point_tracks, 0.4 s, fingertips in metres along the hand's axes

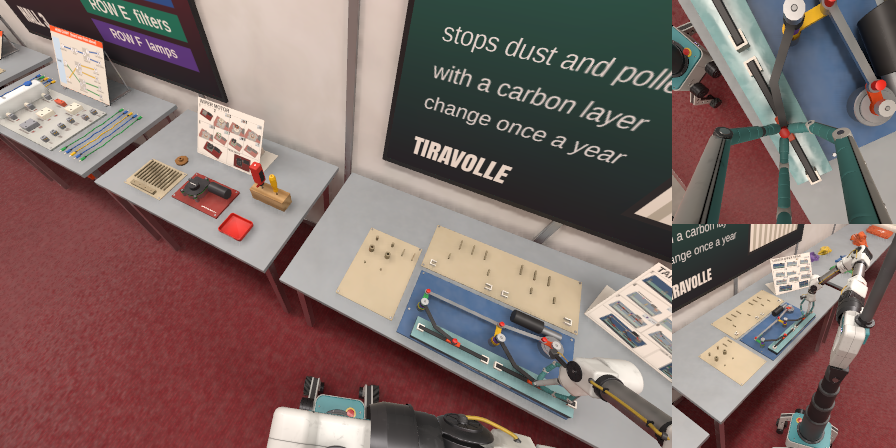R 663 519 977, -5 52 85, 100 -3 8, 13, tips 0 -12 199, 12 7 199, -10 6 199. Base. Camera 1180, -1 -55 -83
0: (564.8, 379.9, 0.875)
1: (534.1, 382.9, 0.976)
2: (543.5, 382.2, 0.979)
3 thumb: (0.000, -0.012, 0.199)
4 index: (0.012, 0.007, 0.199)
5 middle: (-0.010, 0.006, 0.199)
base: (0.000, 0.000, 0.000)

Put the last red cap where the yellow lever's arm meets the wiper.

0: (564.8, 380.0, 0.875)
1: (533.0, 383.0, 0.976)
2: (544.5, 382.2, 0.979)
3 thumb: (0.000, -0.017, 0.199)
4 index: (0.016, 0.009, 0.199)
5 middle: (-0.015, 0.009, 0.199)
